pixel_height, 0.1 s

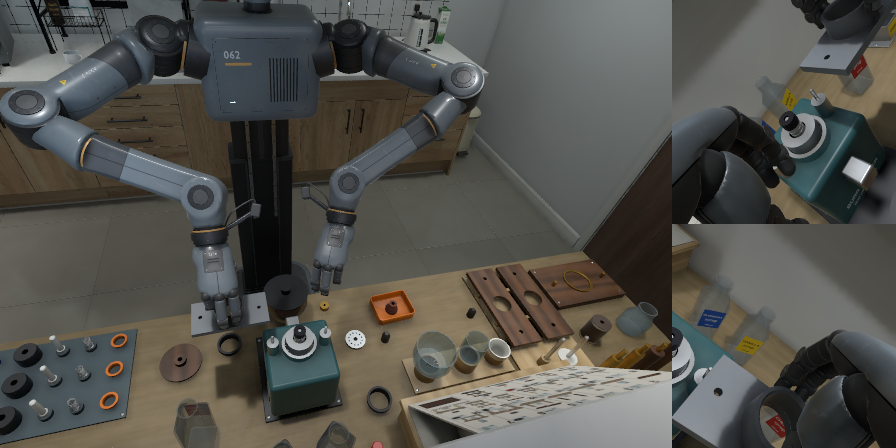R -156 636 436, 0 100 0, 26 0 -97, 51, tips 17 13 123, 27 80 125, 6 80 124, -14 43 56. L 28 666 542, 0 100 -1, 18 1 98, 38, tips 17 -19 123, 26 -74 125, 6 -74 124, -13 -40 67. Base. Camera 915, 6 68 73, 100 -8 0

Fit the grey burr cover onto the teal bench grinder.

R255310271500500500485t502521497i500490499m500490498r500500500 L325274216500484500501t500500500i500500500m500500500r500500500 B500500500
